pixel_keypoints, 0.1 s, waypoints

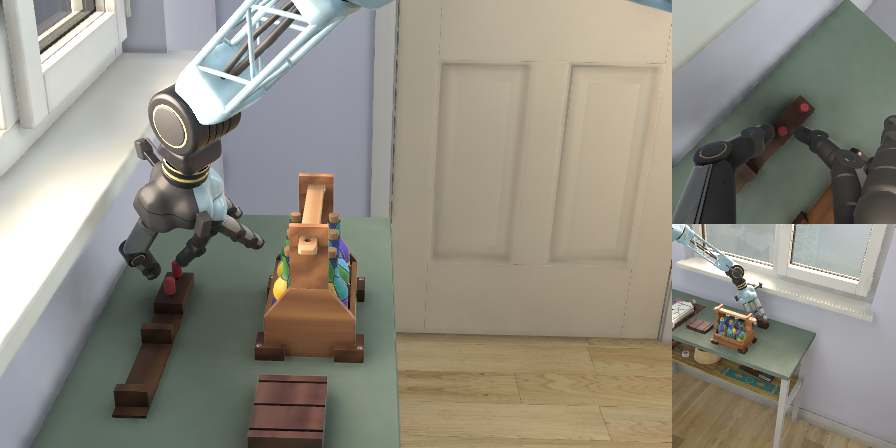R -232 50 1274, -24 65 72, 78 -30 54, 26, tips 0 -25 175, 30 125 157, 0 24 178, -30 125 157. Base. Camera 670, 1 -91 -42

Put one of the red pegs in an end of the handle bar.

R345487507323579507349564505t500500500i500501499m500498500r500499500 B500500500
